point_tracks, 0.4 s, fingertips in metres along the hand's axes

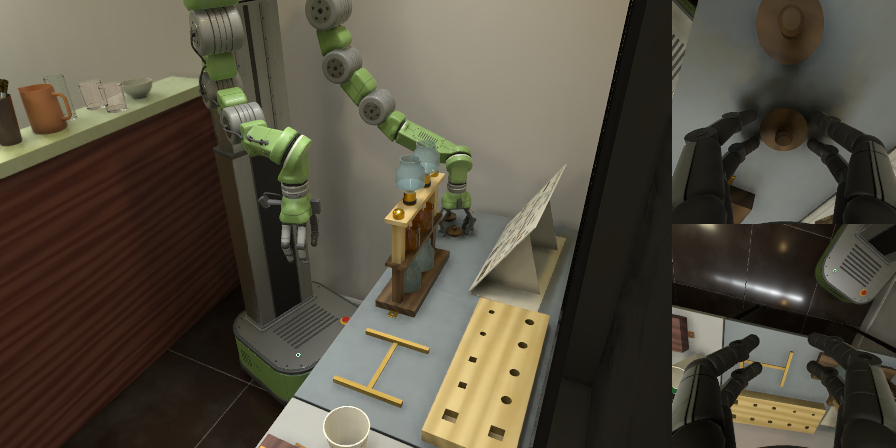R -79 60 1171, 6 86 51, 23 -51 83, 53, tips 18 -35 146, 18 35 146, -18 35 146, -18 -35 146. L 399 18 1672, 7 86 51, 100 -7 -1, 59, tips 18 37 147, 18 -38 147, -18 -37 147, -18 37 146. Base. Camera 878, -6 -86 -51
0: (296.3, 203.6, 1.110)
1: (296.9, 257.0, 1.141)
2: (305.8, 239.9, 1.201)
3 thumb: (0.018, -0.035, 0.146)
4 index: (0.018, 0.035, 0.146)
5 middle: (-0.018, 0.035, 0.146)
6 ring: (-0.018, -0.035, 0.146)
10: (455.3, 196.8, 1.612)
11: (465.0, 227.5, 1.672)
12: (441.7, 229.2, 1.673)
13 thumb: (0.018, 0.037, 0.147)
14 index: (0.018, -0.038, 0.147)
15 middle: (-0.018, -0.037, 0.147)
16 ring: (-0.018, 0.037, 0.146)
base: (0.000, 0.000, 0.000)

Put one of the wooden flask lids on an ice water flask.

0: (296.3, 203.6, 1.110)
1: (296.9, 257.0, 1.141)
2: (305.8, 239.8, 1.201)
10: (455.3, 196.8, 1.612)
11: (463.0, 227.7, 1.672)
12: (443.8, 229.1, 1.673)
13 thumb: (0.018, 0.030, 0.147)
14 index: (0.018, -0.030, 0.147)
15 middle: (-0.018, -0.030, 0.147)
16 ring: (-0.018, 0.030, 0.146)
